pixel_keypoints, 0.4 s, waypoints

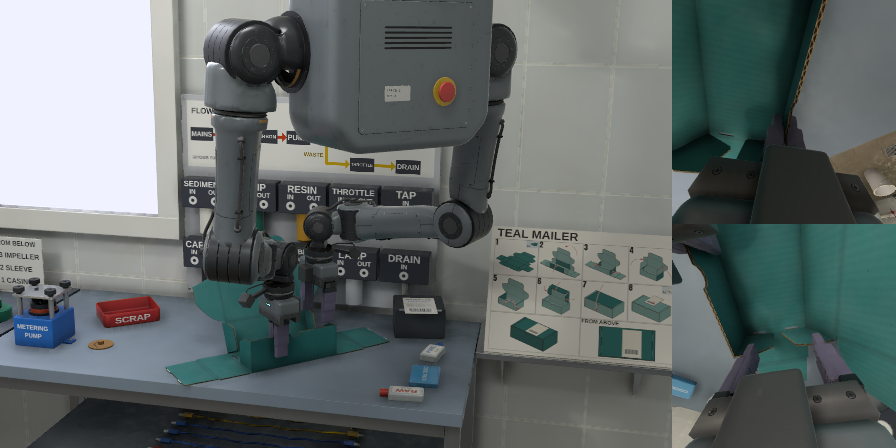R -43 200 1988, -4 96 26, -55 -24 80, 77. L -123 273 1868, -1 97 23, 54 20 -82, 8. Base. Camera 731, 1 -97 -23

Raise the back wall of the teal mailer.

R486564496495647496476631491 L443611500446692501441688498
